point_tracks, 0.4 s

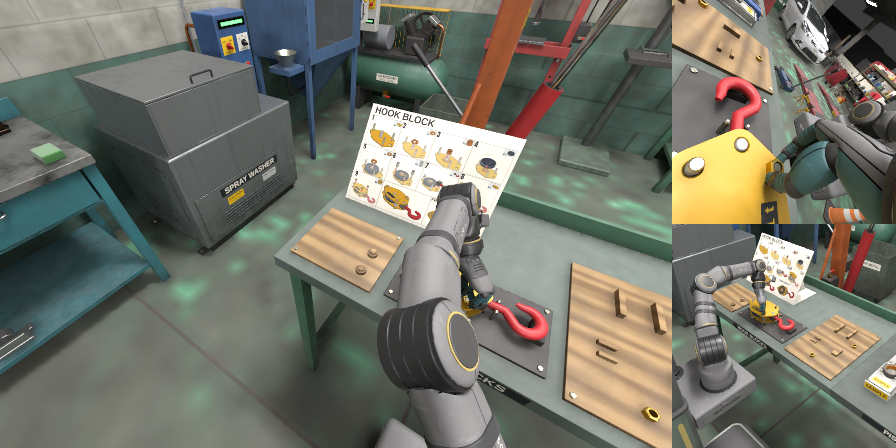R 277 159 596, 0 72 69, 32 66 -68, 6, tips 13 25 104, 13 52 105, 5 37 53. Base. Camera 589, 0 -72 -70
0: (488.4, 263.1, 0.513)
1: (462.9, 293.4, 0.605)
2: (470.9, 304.0, 0.587)
3: (0.013, 0.025, 0.104)
4: (0.013, 0.052, 0.105)
5: (0.005, 0.037, 0.053)
base: (0.000, 0.000, 0.000)

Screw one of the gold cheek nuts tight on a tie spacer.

0: (487.5, 262.1, 0.513)
1: (463.8, 293.9, 0.603)
2: (468.6, 302.2, 0.589)
3: (0.017, 0.040, 0.099)
4: (0.016, 0.037, 0.100)
5: (0.005, 0.038, 0.053)
